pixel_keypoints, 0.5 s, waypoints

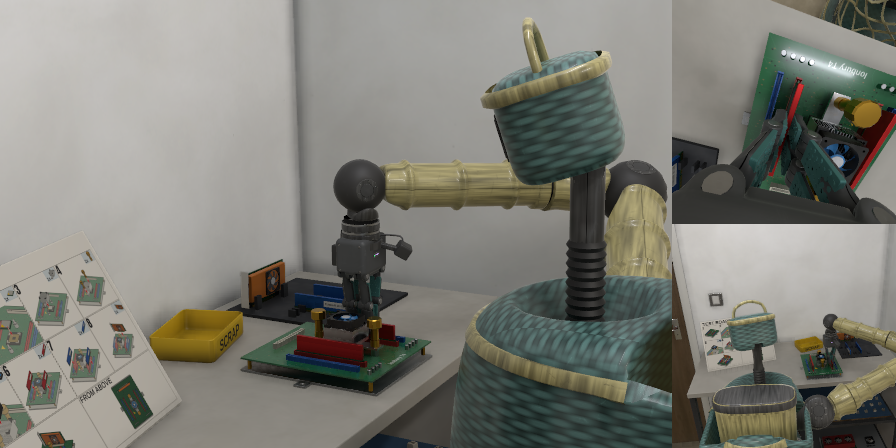R 45 162 1883, 3 97 23, -50 21 -84, 6. Base. Camera 642, -3 -97 -22

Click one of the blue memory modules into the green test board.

R524538500532637503520646496 B500500500
